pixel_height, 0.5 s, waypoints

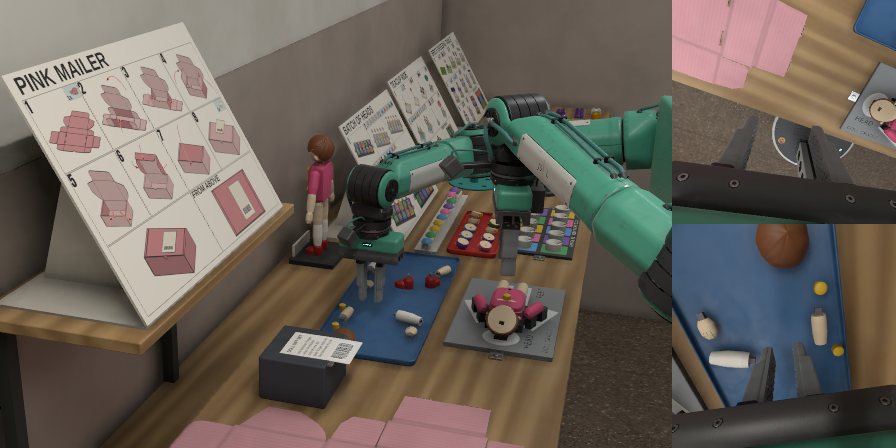R 73 716 1583, 1 100 0, -94 1 34, 19. L 256 517 1273, 1 100 0, 11 0 99, 54. Base. Camera 773, 0 34 94, 100 -1 0

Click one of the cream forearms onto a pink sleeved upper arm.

R345296048500501501504 L506258256
